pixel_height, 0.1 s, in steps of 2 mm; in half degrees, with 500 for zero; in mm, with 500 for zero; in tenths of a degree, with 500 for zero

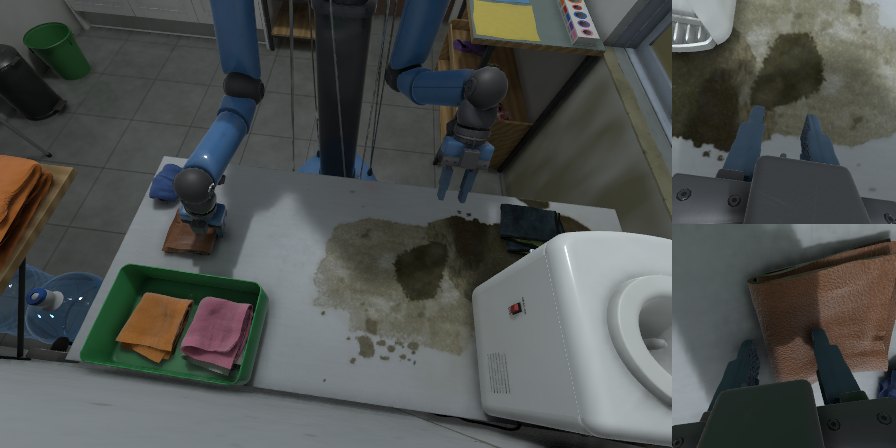R -325 758 368, -19 98 3, -98 -20 10, 51. L 276 588 380, -8 85 -53, -99 0 15, 36. Base. Camera 1540, 2 89 46, 100 -2 0

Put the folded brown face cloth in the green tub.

R210231385500500500500 L451194476 B500500500
